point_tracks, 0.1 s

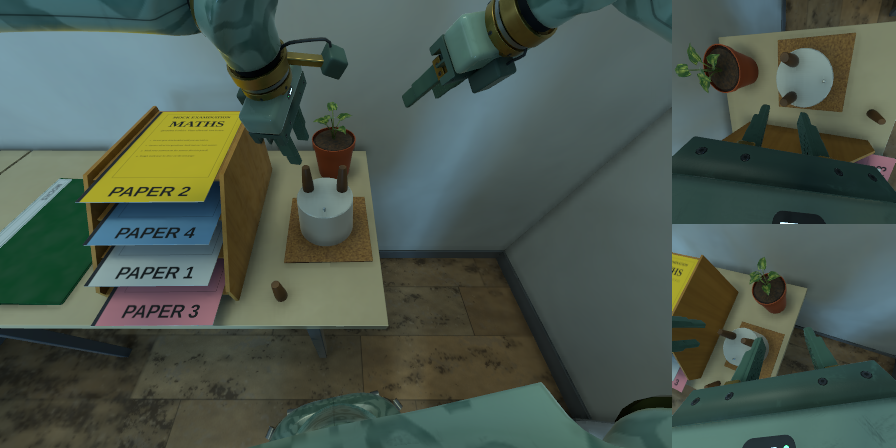R 144 -209 357, -33 3 94, 86 -40 31, 55. L -66 -135 387, 15 32 94, -21 94 -29, 40. Base. Head -10 53. Camera 455, 0 -60 -80
0: (503.3, 27.8, 0.243)
1: (407.2, 97.1, 0.345)
2: (441.9, 87.0, 0.368)
10: (267.0, 81.4, 0.275)
11: (292.5, 159.5, 0.378)
12: (301.3, 130.6, 0.395)
base: (0.000, 0.000, 0.000)
head: (-0.169, 0.921)

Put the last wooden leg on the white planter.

0: (465.2, 66.9, 0.252)
1: (380.7, 128.0, 0.348)
2: (412.1, 112.2, 0.376)
10: (221.6, 76.3, 0.250)
11: (271.5, 154.8, 0.357)
12: (268.0, 124.5, 0.372)
